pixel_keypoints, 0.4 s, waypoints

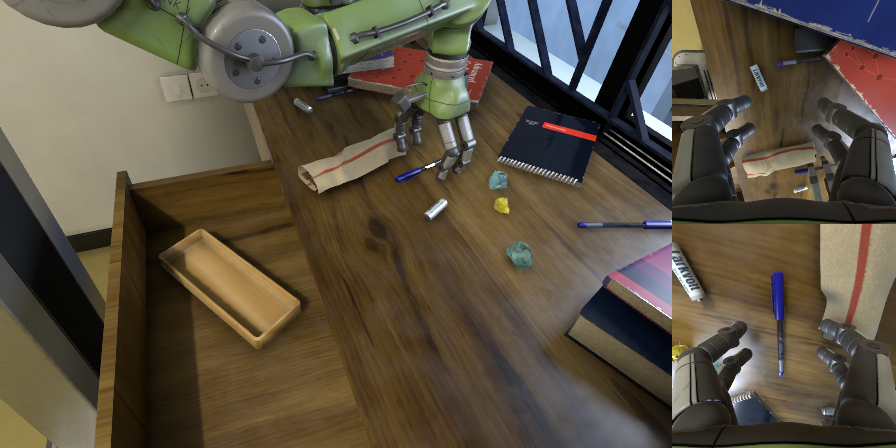R 158 -117 746, 0 72 69, -56 -58 59, 81, tips 18 -49 147, 18 48 147, -18 49 147, -18 -49 147. L -15 -318 823, 0 72 69, 95 -21 22, 72, tips 18 44 147, 18 -44 147, -18 -44 147, -18 44 147. Base. Camera 1256, 0 -72 -69

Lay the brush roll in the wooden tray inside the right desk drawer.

R594264468605391468563348475t500500500i500500500m500501500r500499500 L490146500513244499468252501t500499500i500500500r500500500 B500500500
